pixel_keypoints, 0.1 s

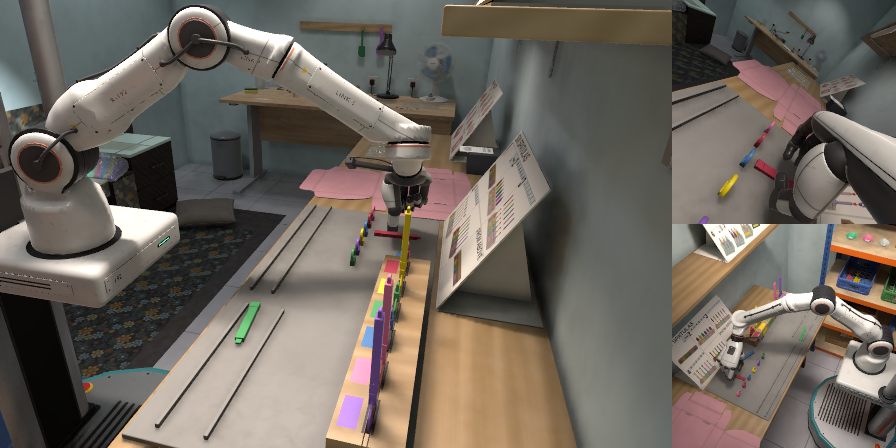R 140 0 1142, 0 87 50, 18 -49 85, 11, tips 24 44 155, 25 90 157, 9 62 105, -14 57 93, -30 56 85. Base. Camera 1315, 3 -91 -42

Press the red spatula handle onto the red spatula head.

R559443506555512509556505503i500500500m500501499r500500500l500500500 B500500500
